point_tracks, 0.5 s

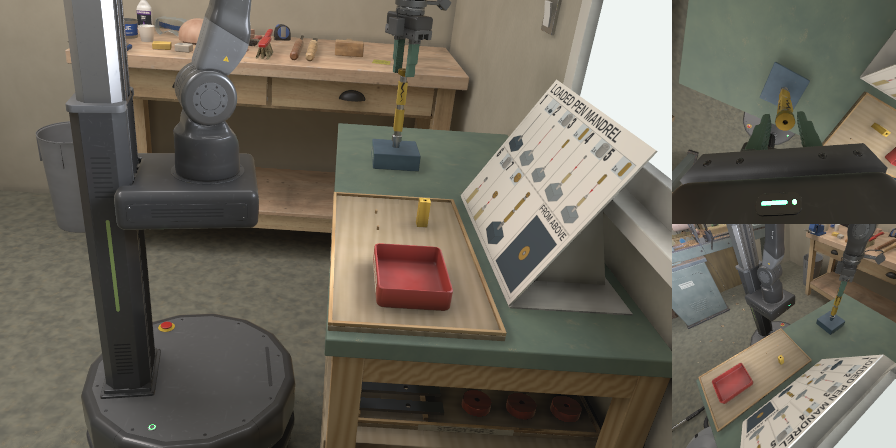R 155 -353 1370, -6 90 44, 52 40 -76, 37. Camera 1346, 6 -89 -44
0: (408.9, 13.2, 1.318)
1: (395.5, 65.8, 1.392)
2: (410.6, 71.0, 1.349)

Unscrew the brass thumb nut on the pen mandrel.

0: (409.4, 13.4, 1.318)
1: (407.9, 66.5, 1.394)
2: (398.2, 70.4, 1.348)
